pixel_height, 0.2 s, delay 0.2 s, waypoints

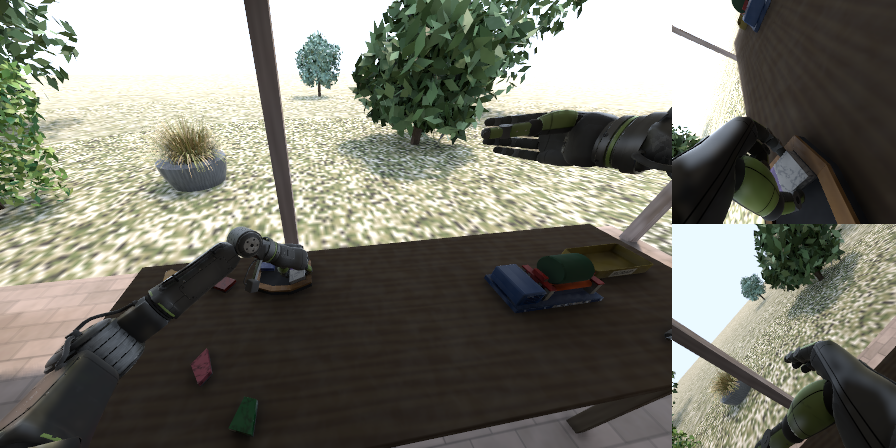R 259 87 397, -85 15 51, 52 8 85, 96, tips 15 -12 123, 21 106 124, 4 106 125, -13 107 122, -28 104 102. L -120 530 481, -4 93 36, -99 0 -12, 30, tips 16 -16 124, 15 -75 126, 7 -45 63, -10 -43 56, -22 -42 51. Base. Camera 566, 0 58 82, 100 0 0

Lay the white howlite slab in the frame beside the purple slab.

R491128479500500500500 L296272036500500500506t500503500i501496500m500501505r500501503l500501502 B499500500
